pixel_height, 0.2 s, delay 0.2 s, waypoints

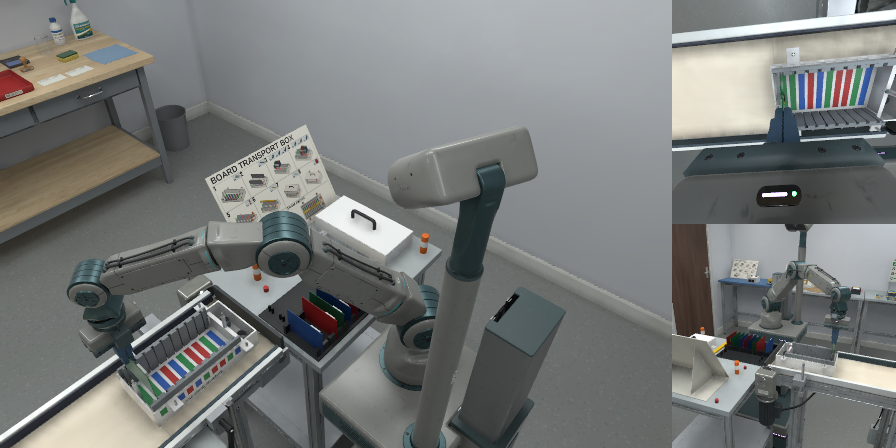R -444 885 615, 0 100 0, 66 0 75, 1. Base. Camera 1090, 0 65 76, 100 1 0

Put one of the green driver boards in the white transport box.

R127359193500499500499 B500500500
